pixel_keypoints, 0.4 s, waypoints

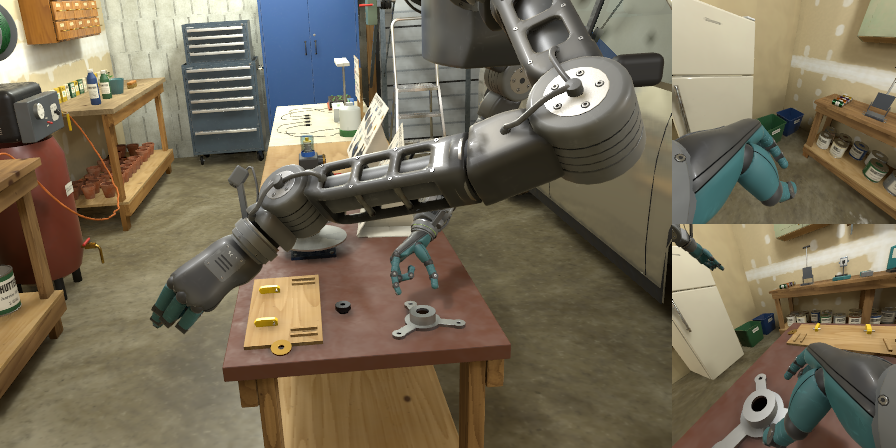R 183 143 1437, 20 91 -37, -97 14 -20, 49, tips 15 3 124, 15 90 126, 7 43 74, -10 40 66. L -216 117 821, -55 62 56, 46 -33 82, 11, tips 15 -28 124, 15 -65 126, 6 -43 74, -10 -41 66. Base. Camera 704, -6 -94 -34

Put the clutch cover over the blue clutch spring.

R571554477600624477568633477t500500500i500500500m500500500r500501500 L375551500342625498328639502t500500500i501500500m500500500r500500500 B500500500
